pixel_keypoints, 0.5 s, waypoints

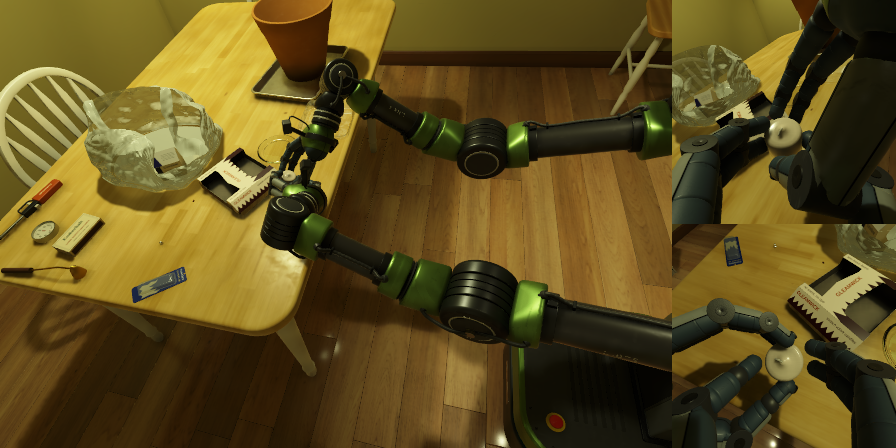R -106 -110 890, -57 60 56, -22 -77 60, 42, tips 0 -30 145, 12 28 147, -12 30 147. L -107 -102 889, -37 -44 82, 92 -2 40, 29, tips 0 24 145, 12 -22 146, -12 -22 146. Camera 1473, -13 -61 -78

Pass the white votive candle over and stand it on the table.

R488357490461431488456400493t500498500i500503500m500502499 L468463500460433497445432504t500489497i500508498m500508498
